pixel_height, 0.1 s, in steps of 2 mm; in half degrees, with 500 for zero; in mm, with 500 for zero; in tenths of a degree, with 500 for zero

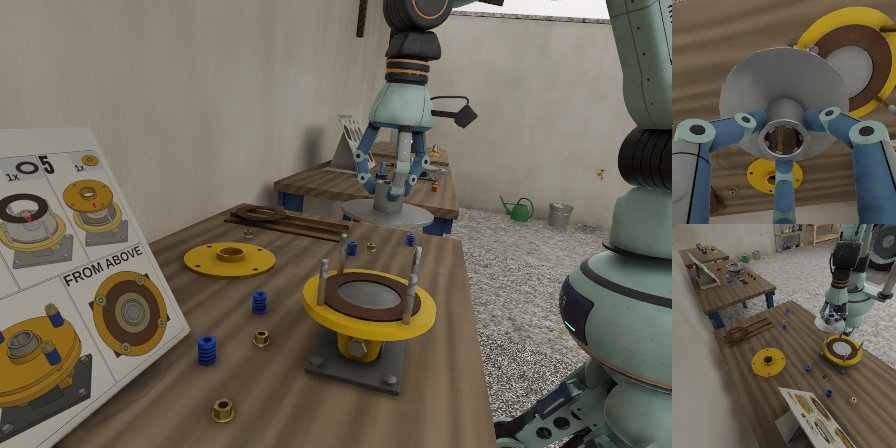R 94 109 592, 1 100 1, -84 1 -55, 36, tips 0 -26 146, 22 14 145, -23 14 146. Base. Camera 1145, 3 28 96, 99 -11 0

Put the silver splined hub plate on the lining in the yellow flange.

R386194518499488499485t500532481i464479473m537477472 B500500500
